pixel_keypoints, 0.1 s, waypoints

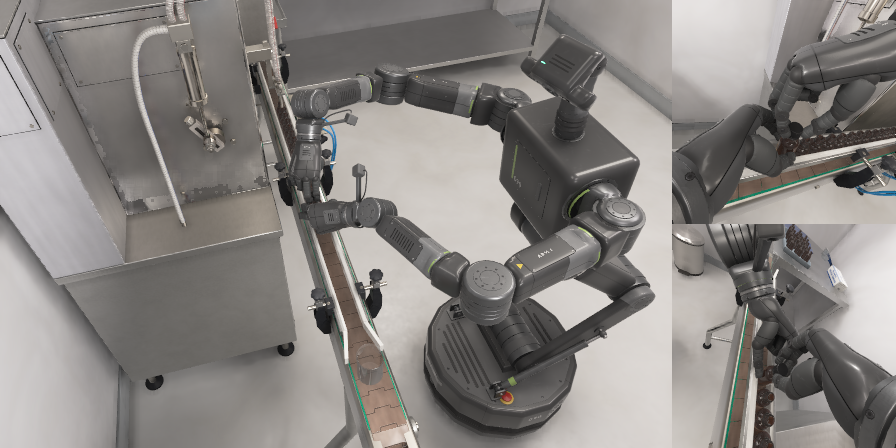R -53 -77 1280, 4 69 72, -14 72 -68, 14, tips 16 32 124, 24 61 125, 6 61 126, -10 40 59, -21 41 53. L -47 -45 1309, -19 -15 97, 97 -21 15, 25, tips 15 -30 124, 24 -70 125, 6 -69 125, -10 -43 56, -22 -42 51. Camera 1884, -4 -69 -72

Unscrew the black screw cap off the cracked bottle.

R474397500477449496479457503t497507498i499496499m500495497r500501499l500501498 L489482500486471499476474501t504465484i498518495m499517493r500500500l500500500
